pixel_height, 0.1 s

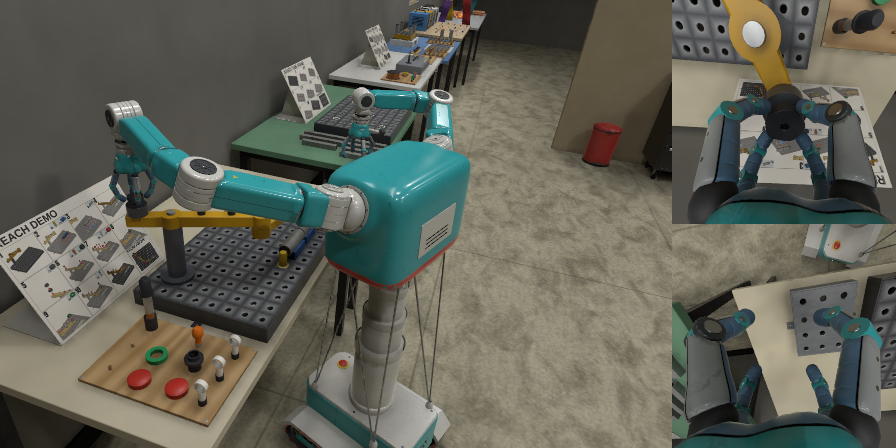R 131 688 1716, -1 100 0, -95 -1 -31, 80, tips 0 -47 123, 47 0 123, 0 47 123, -47 0 123. L -481 608 1125, -1 100 0, 52 1 -86, 39, tips 0 26 124, 27 0 123, 0 -27 124, -28 0 123. Base. Camera 868, 4 50 86, 100 -7 0

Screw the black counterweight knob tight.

R356154180500500500499i501500500m500500500r500500500 L134195260500500500485t500500499i495500500m500501499r504500500
